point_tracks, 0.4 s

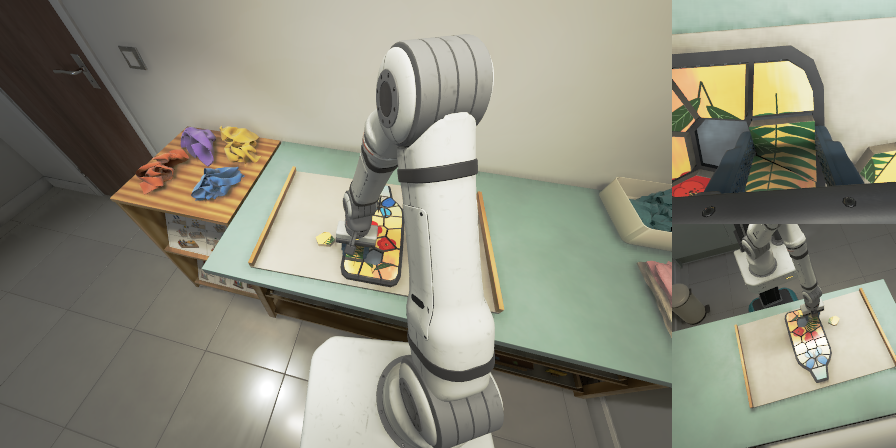R 58 88 816, 0 62 78, -98 -14 12, 52. Base. Camera 739, 0 -62 -79
0: (356.2, 227.9, 0.722)
1: (365.5, 253.4, 0.812)
2: (342.4, 249.8, 0.820)
base: (0.000, 0.000, 0.000)

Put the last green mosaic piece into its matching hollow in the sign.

0: (356.2, 229.3, 0.727)
1: (367.6, 254.7, 0.816)
2: (340.2, 250.6, 0.825)
